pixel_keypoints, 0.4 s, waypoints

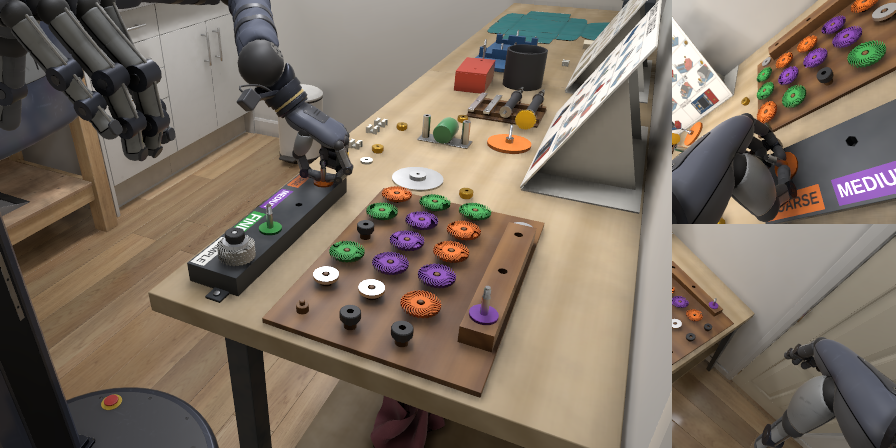R -173 -69 389, 1 86 51, 96 13 -24, 96, tips 15 -12 123, 21 106 124, 4 106 125, -13 107 122, -28 104 102. L -19 -68 980, 2 86 50, -96 -12 25, 0, tips 18 -35 104, 19 -56 105, 7 -45 64, -10 -42 57, -22 -41 52. Base. Camera 472, -1 -86 -51

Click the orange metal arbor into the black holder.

R204098501181337501328360502 L487338500484438500492439502t500498500i501505500m500500501r500500500l500500500 B500500500
